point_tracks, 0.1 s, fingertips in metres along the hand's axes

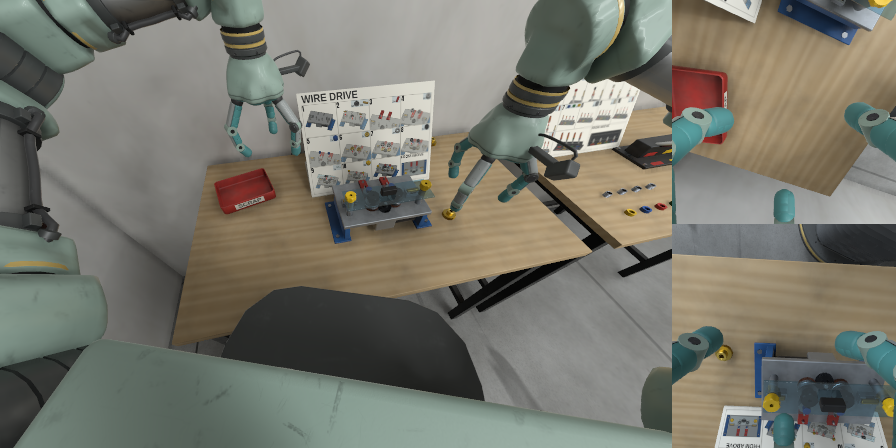R 247 -63 412, 0 60 80, -97 -20 15, 90, tips 0 -58 147, 44 25 147, -44 25 147. L -134 -169 458, 0 60 80, 90 34 -25, 90, tips 0 58 147, 43 -25 147, -44 -25 147. Base. Camera 546, 0 -60 -80
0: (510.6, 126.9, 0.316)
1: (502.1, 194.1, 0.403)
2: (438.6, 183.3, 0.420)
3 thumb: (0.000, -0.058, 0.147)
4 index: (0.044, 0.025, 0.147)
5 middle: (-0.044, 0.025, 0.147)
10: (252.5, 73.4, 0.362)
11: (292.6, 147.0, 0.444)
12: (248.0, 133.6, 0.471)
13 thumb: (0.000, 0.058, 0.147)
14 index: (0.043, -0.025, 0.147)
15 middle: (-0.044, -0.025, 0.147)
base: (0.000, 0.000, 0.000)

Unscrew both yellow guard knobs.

0: (499.7, 126.1, 0.334)
1: (489.0, 191.4, 0.420)
2: (438.3, 179.6, 0.440)
3 thumb: (0.000, -0.050, 0.147)
4 index: (0.034, 0.019, 0.147)
5 middle: (-0.034, 0.019, 0.147)
10: (269.1, 83.2, 0.370)
11: (298.8, 154.8, 0.450)
12: (267.3, 138.8, 0.483)
13 thumb: (0.000, 0.050, 0.147)
14 index: (0.033, -0.019, 0.147)
15 middle: (-0.034, -0.019, 0.147)
